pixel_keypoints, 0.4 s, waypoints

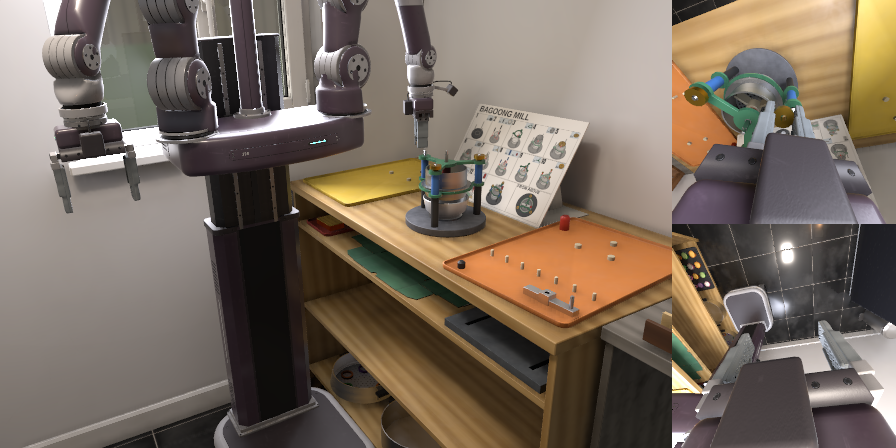R -387 -43 917, 5 93 36, -88 21 -42, 94. L 234 -226 1523, 6 93 37, -4 -37 93, 27. Base. Camera 572, -5 -93 -36

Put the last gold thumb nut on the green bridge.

R252352500302450500230470500 L593313512586377502587379519 B500500500
